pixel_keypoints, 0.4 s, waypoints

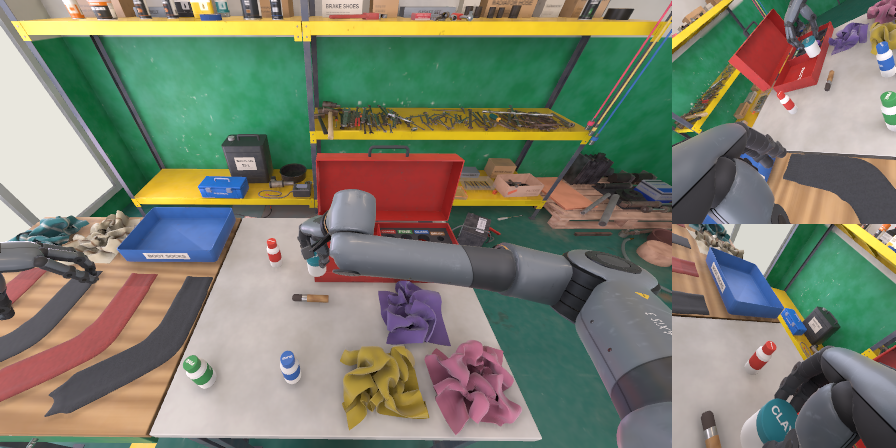R -48 74 598, -1 73 68, -58 -56 59, 39, tips 16 20 123, 26 75 125, 6 75 124, -14 43 56. L -530 127 465, -1 74 67, -72 46 -52, 96, tips 17 13 122, 29 -106 123, 6 -107 125, -18 -107 121. Base. Head 0 42. Camera 1461, 0 -74 -67

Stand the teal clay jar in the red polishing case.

R548471563548535561537519547t502517497i499490498m500492498r500500500 L158535499172630499254574500t500500500m500500500r500500500 B500500500 E499500
